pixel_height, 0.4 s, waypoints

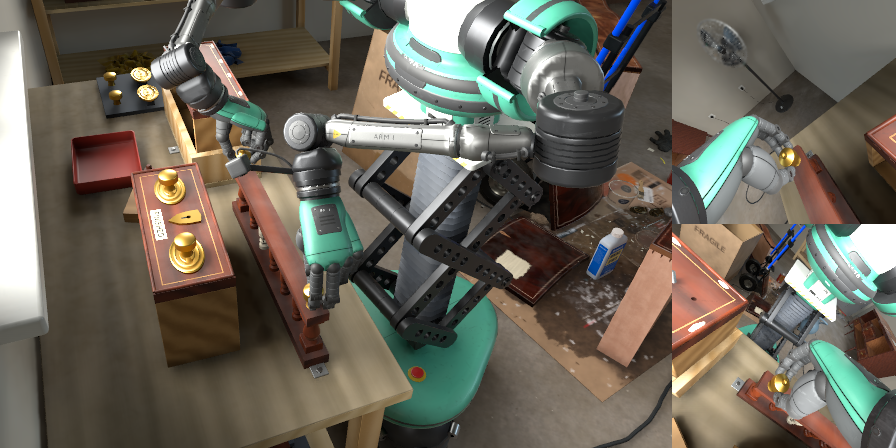R -129 634 915, 0 100 -3, 88 1 47, 20, tips 11 27 124, 23 62 125, 5 61 125, -10 43 56, -22 42 51. L 8 635 592, -1 100 0, -32 0 95, 19, tips 13 -28 123, 25 -64 126, 6 -61 125, -10 -43 56, -22 -42 51. Camera 773, 4 65 76, 100 -6 0

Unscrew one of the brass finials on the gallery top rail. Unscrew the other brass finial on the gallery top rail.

R242153139503439501485t507526491i498484494m500487494r500500500l500500500 L313288137501439499486t504477492i496516495m499514493r500500500l500500500
